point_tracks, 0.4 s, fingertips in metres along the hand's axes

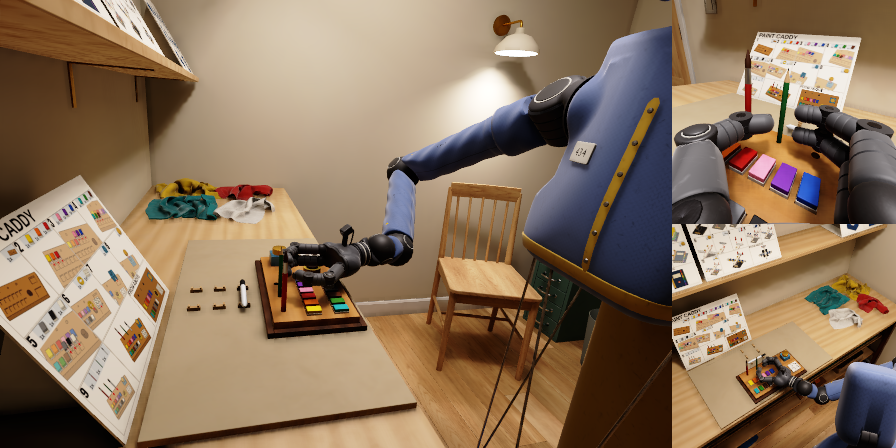R -98 101 823, -80 14 -59, -60 -34 73, 22, tips 0 -23 159, 15 21 160, -15 21 161. Base. Camera 1237, 8 -95 -30
0: (333.9, 259.4, 0.894)
1: (293.9, 274.7, 0.808)
2: (283.8, 266.2, 0.839)
3 thumb: (0.000, -0.023, 0.159)
4 index: (0.015, 0.021, 0.160)
5 middle: (-0.015, 0.021, 0.161)
base: (0.000, 0.000, 0.000)

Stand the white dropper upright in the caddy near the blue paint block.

0: (336.2, 229.1, 0.877)
1: (294.7, 255.4, 0.811)
2: (285.6, 239.8, 0.825)
3 thumb: (0.000, -0.022, 0.159)
4 index: (0.015, 0.020, 0.160)
5 middle: (-0.015, 0.020, 0.160)
